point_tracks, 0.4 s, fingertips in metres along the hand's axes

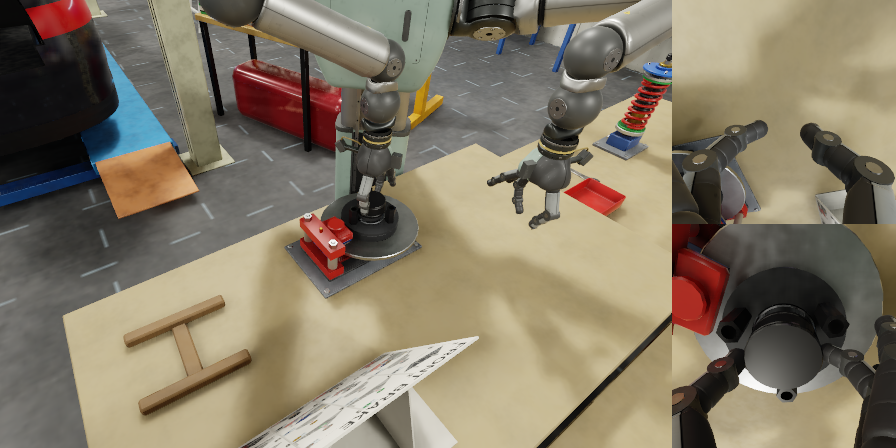R 82 -59 915, -1 75 66, 43 -59 69, 62, tips 0 -41 144, 23 82 144, 0 38 146, -23 86 142. L 387 -20 796, 0 74 67, 27 65 -71, 28, tips 0 24 145, 23 -102 129, 0 -22 147, -23 -102 129. Base. Camera 707, 1 -74 -67
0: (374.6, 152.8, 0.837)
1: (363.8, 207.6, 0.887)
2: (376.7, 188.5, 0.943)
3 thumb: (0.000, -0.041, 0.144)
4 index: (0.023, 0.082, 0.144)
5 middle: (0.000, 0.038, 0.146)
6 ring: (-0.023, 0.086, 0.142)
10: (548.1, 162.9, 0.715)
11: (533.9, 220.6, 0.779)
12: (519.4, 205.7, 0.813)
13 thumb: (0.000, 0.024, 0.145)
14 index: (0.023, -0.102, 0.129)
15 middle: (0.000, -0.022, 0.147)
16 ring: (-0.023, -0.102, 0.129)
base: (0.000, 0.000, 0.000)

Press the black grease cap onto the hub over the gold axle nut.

0: (374.9, 153.4, 0.837)
1: (363.4, 209.3, 0.885)
2: (377.7, 188.2, 0.947)
3 thumb: (0.000, -0.046, 0.144)
4 index: (0.023, 0.083, 0.143)
5 middle: (0.000, 0.044, 0.146)
6 ring: (-0.023, 0.089, 0.140)
10: (548.2, 162.8, 0.715)
11: (534.1, 220.5, 0.778)
12: (519.5, 205.6, 0.812)
13 thumb: (0.000, 0.023, 0.145)
15 middle: (0.000, -0.021, 0.147)
16 ring: (-0.023, -0.103, 0.129)
